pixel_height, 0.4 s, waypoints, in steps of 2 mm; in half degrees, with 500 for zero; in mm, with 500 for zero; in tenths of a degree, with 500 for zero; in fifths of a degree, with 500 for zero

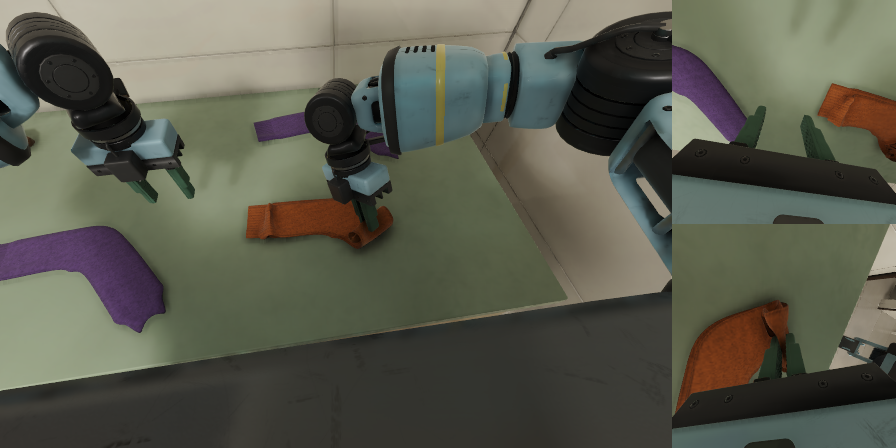R 61 430 272, 30 90 -31, 61 -43 -67, 8. L -275 358 285, 1 100 0, 99 -1 15, 50. Base. Head -8 58. Camera 1282, 0 85 53, 100 0 0

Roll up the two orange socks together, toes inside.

R359216423483496484497 L169191462500500500500 B500500500 E500500
